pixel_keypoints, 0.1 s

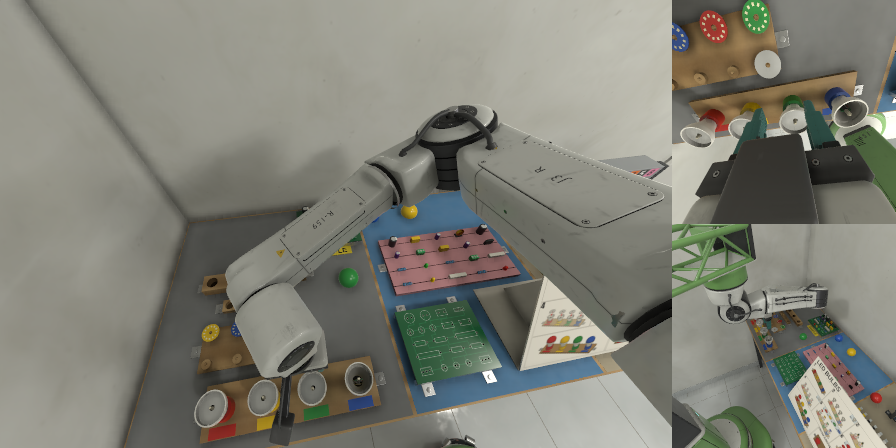R -62 262 445, 0 64 77, 99 -13 10, 55. Base. Camera 616, 0 -64 -77

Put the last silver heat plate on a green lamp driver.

R450658609440689588477678587
